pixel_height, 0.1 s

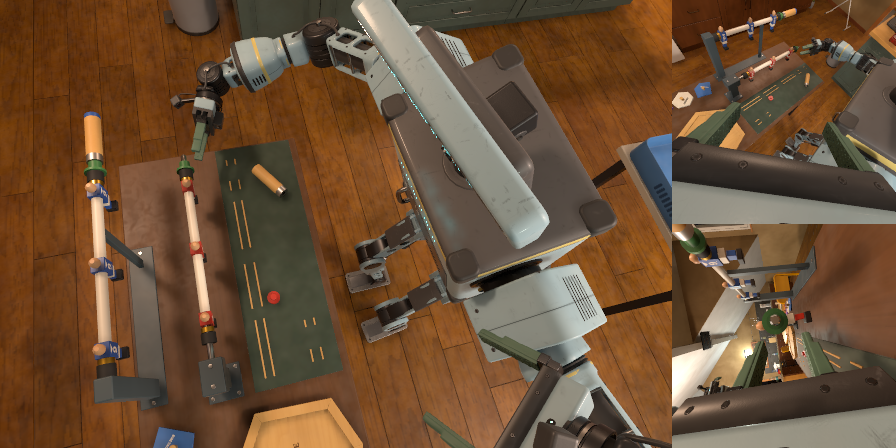R -266 950 559, -11 13 -99, -12 98 14, 47. L 200 519 10, -56 66 51, 62 -8 78, 110. Base. Camera 1075, 8 93 37, 100 -9 0

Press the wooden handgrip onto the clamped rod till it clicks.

R204153119518490524500 L462379557 B500500500
